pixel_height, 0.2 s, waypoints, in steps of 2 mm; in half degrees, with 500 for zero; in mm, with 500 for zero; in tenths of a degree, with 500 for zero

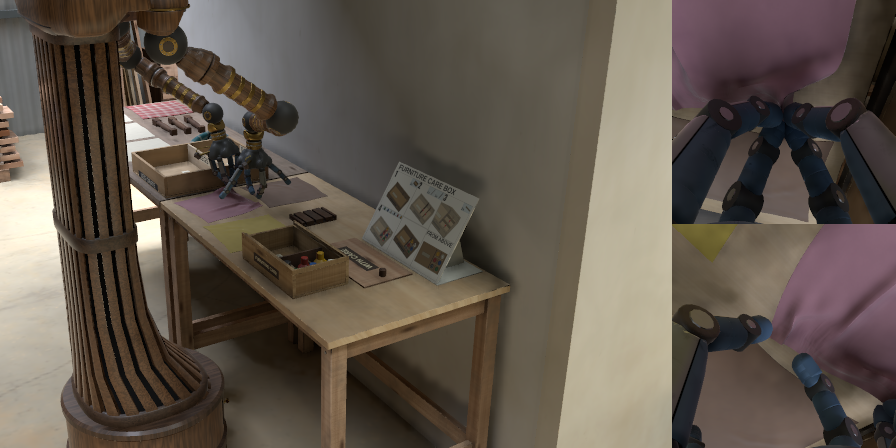R -299 1135 3012, 0 100 0, -54 0 84, 33, tips 0 -28 178, 140 0 163, 0 24 177, -144 0 159. L -406 1141 3142, 23 97 -9, -95 24 18, 1, tips 0 12 179, 13 -1 179, 1 -8 182, -10 1 181. Base. Camera 2045, 0 39 92, 100 -1 0

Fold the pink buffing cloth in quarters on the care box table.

R254191454500500500502t500500501i507500493m500504502r498500499 L230181452500500500499t500491495i486501492m498519489r518499489 B500500500
